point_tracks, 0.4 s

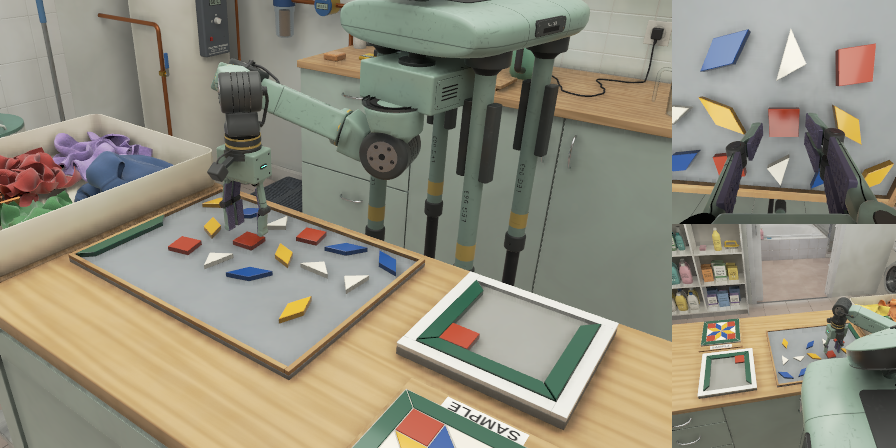R -164 -4 1144, -1 89 46, -86 -25 45, 53. Base. Camera 576, 1 -89 -46
0: (243.4, 160.9, 1.088)
1: (262.9, 225.9, 1.127)
2: (231.7, 216.2, 1.160)
base: (0.000, 0.000, 0.000)

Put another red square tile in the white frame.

0: (244.1, 168.5, 1.096)
1: (263.5, 232.8, 1.134)
2: (232.5, 223.1, 1.167)
